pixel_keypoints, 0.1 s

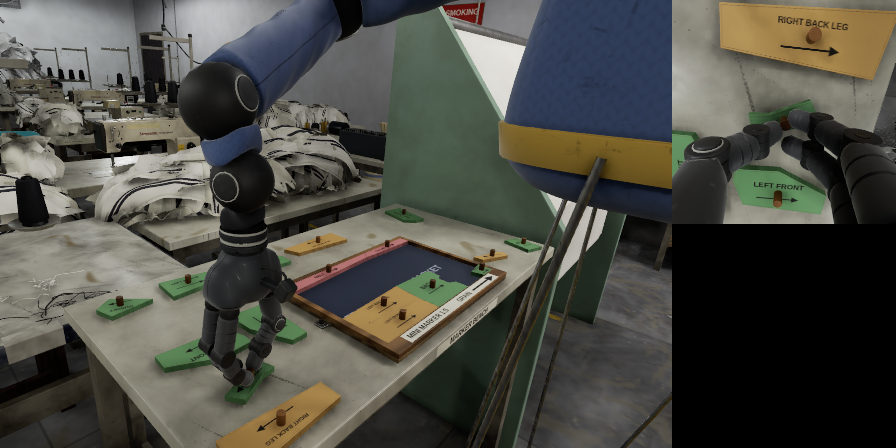R -127 196 591, -5 94 33, -64 22 -73, 1, tips 0 -13 177, 15 13 179, -15 8 177. Base. Camera 427, 5 -94 -33

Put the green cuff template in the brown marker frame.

R409574489415685487407693493t500504499i500495498m500500500 B500500500
